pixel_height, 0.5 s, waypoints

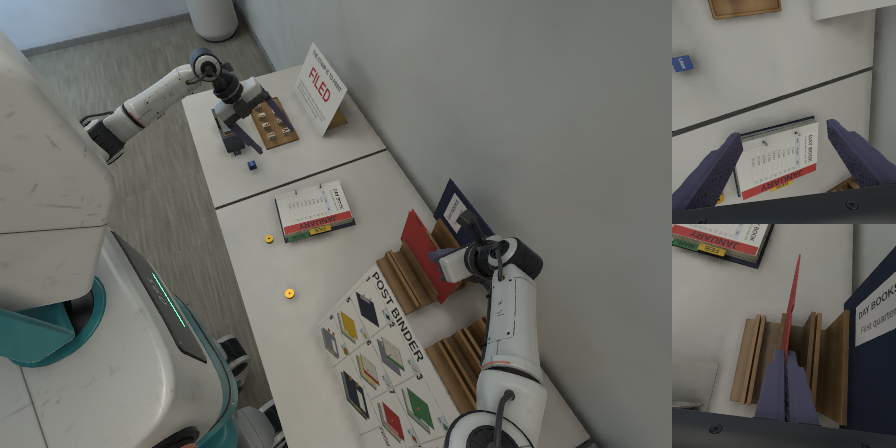R 226 716 342, -21 87 46, 91 0 41, 1. L -186 701 710, 46 89 -1, 83 -43 35, 102. Base. Camera 887, -1 86 51, 100 1 0

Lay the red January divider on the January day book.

R427258170500500500499 L273137186
